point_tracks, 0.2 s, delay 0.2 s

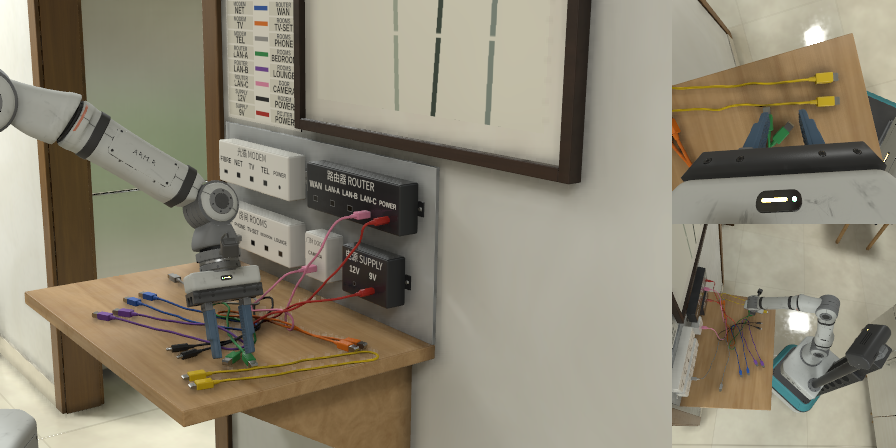R -158 190 1506, 17 98 -13, -91 10 -41, 42. Base. Camera 564, 0 -97 -23
0: (219.8, 270.1, 1.522)
1: (250.8, 344.0, 1.519)
2: (212.7, 350.2, 1.494)
base: (0.000, 0.000, 0.000)

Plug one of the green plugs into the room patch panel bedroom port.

0: (220.3, 274.6, 1.524)
1: (251.3, 348.4, 1.521)
2: (213.1, 354.7, 1.496)
